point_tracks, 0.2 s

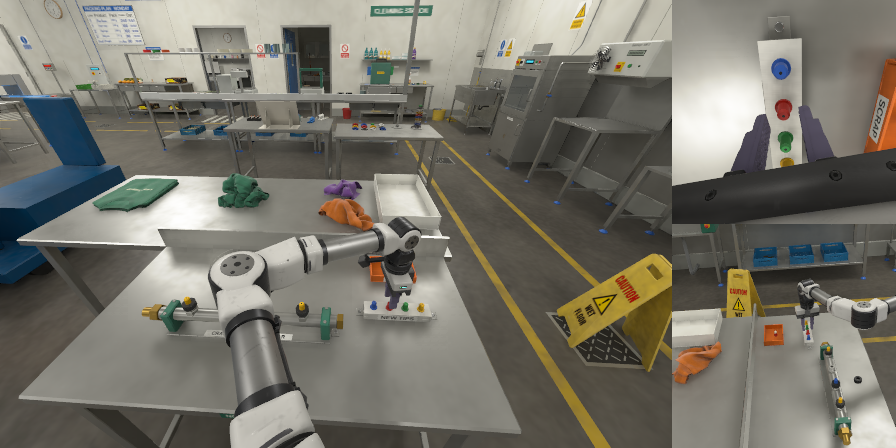R 155 211 707, 0 84 55, -12 -55 83, 32. Base. Camera 632, 0 -83 -55
0: (395.7, 266.1, 0.641)
1: (392.6, 305.1, 0.686)
2: (387.2, 290.6, 0.728)
base: (0.000, 0.000, 0.000)

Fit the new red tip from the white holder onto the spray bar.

0: (394.7, 271.3, 0.651)
1: (391.8, 309.4, 0.696)
2: (386.5, 294.8, 0.738)
